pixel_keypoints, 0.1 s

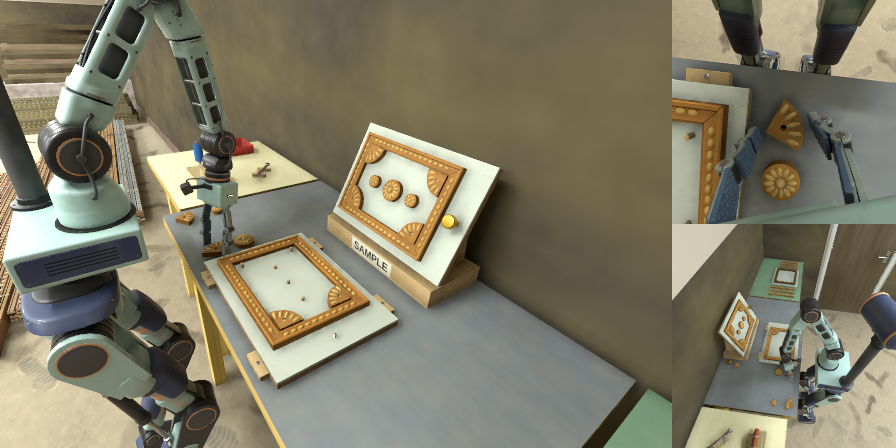R -335 53 990, -14 92 36, -83 -30 47, 72. Base. Camera 558, 4 -87 -49

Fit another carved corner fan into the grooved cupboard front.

R381466500388532507373521493
